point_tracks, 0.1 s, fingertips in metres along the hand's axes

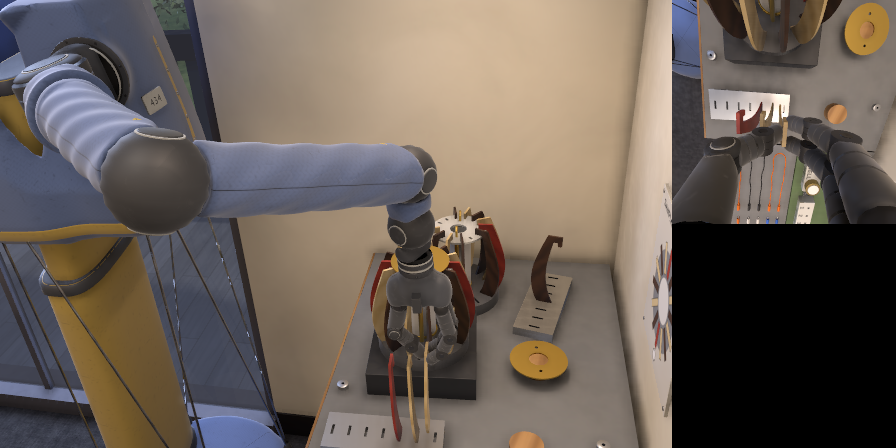R 162 226 1243, 16 85 50, 97 -4 -23, 0, tips 0 -11 175, 15 10 177, -15 10 178. Base. Camera 1071, -10 -86 -51
0: (418.7, 295.3, 1.183)
1: (419.4, 348.3, 1.245)
2: (430.5, 348.3, 1.241)
3 thumb: (0.000, -0.011, 0.175)
4 index: (0.015, 0.010, 0.177)
5 middle: (-0.015, 0.010, 0.178)
base: (0.000, 0.000, 0.000)

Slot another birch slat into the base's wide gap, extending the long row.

0: (418.8, 290.0, 1.176)
1: (419.5, 343.6, 1.238)
2: (430.7, 343.6, 1.234)
3 thumb: (0.000, 0.017, 0.160)
4 index: (0.015, -0.011, 0.167)
5 middle: (-0.015, -0.013, 0.167)
